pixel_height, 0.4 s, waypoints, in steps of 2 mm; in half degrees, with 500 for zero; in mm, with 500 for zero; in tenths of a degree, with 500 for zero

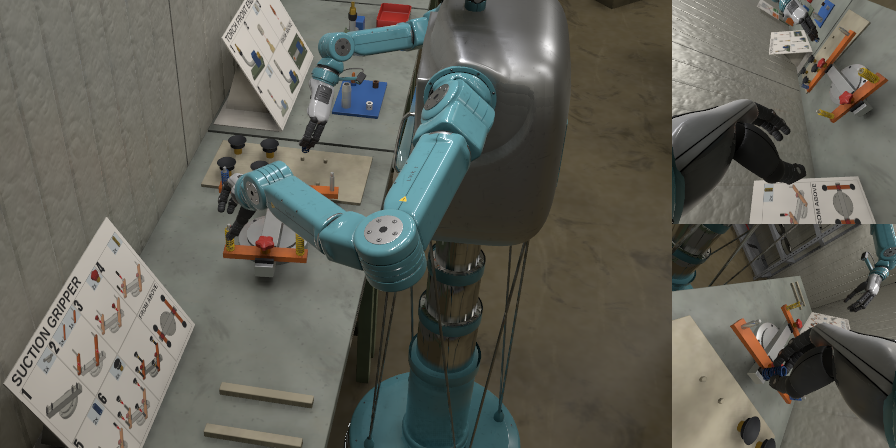R -56 1162 1753, -38 92 2, -6 0 -100, 12, tips 15 34 124, 24 61 125, 6 60 125. L -188 1045 1302, -42 91 6, 19 15 -97, 52, tips 16 -13 125, 24 -80 125, 6 -80 125. Base. Camera 2167, 1 63 78, 100 -1 0

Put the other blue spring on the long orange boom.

R328149509500482496488t500505499i500498499m501496498 L228219561500500500501t500500500i500499500m500500500
